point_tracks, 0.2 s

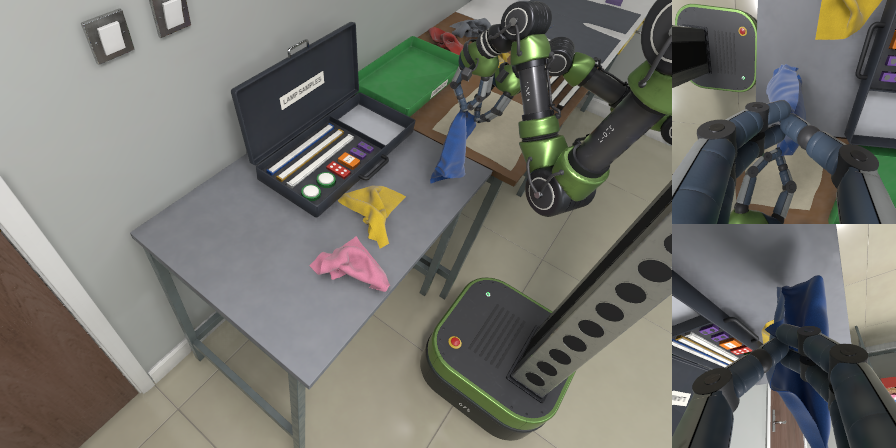R 403 -303 1241, -50 73 46, 53 68 -51, 0, tips 0 -5 146, 12 3 148, -12 3 147. L 319 -296 1083, -3 65 76, -78 -49 38, 0, tips 0 6 145, 12 -3 147, -12 -5 147. Base. Camera 1761, 5 -63 -77
0: (507.6, 77.6, 1.186)
1: (476.0, 113.3, 1.246)
2: (480.9, 117.3, 1.236)
3: (0.000, -0.005, 0.146)
4: (0.012, 0.003, 0.148)
5: (-0.012, 0.003, 0.147)
10: (478.7, 56.5, 0.991)
11: (461.4, 100.7, 1.086)
12: (468.7, 103.8, 1.079)
13: (0.000, 0.006, 0.145)
14: (0.012, -0.003, 0.147)
15: (-0.012, -0.005, 0.147)
base: (0.000, 0.000, 0.000)

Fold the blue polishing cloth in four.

0: (509.9, 67.9, 1.165)
1: (482.2, 106.7, 1.237)
2: (487.7, 110.4, 1.227)
3: (0.000, 0.008, 0.139)
4: (0.012, -0.009, 0.142)
5: (-0.012, -0.008, 0.142)
10: (479.9, 63.6, 0.998)
11: (462.6, 106.9, 1.093)
12: (469.8, 110.0, 1.086)
13: (0.000, -0.005, 0.140)
14: (0.012, 0.006, 0.143)
15: (-0.012, 0.004, 0.143)
